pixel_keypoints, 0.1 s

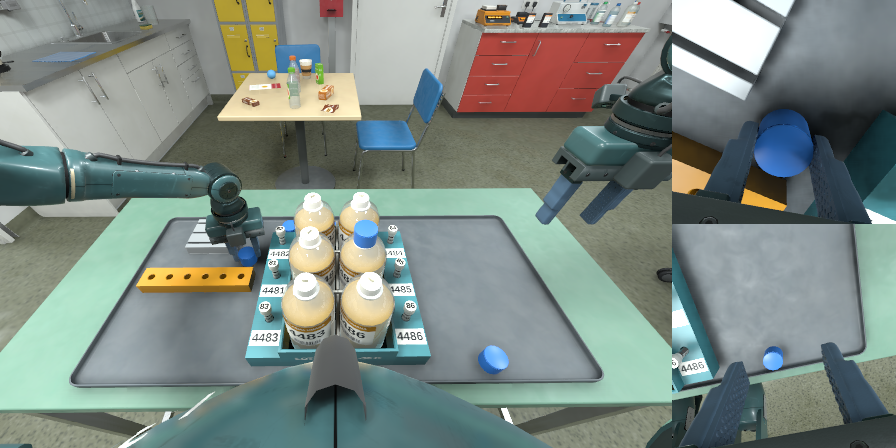R 333 -14 374, 0 71 71, 100 0 1, 56. L -216 71 634, 0 71 70, 96 -19 19, 39. Base. Head 0 45. Camera 529, 0 -71 -71

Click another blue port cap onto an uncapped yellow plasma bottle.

L394477472419530474398537477 B500500500
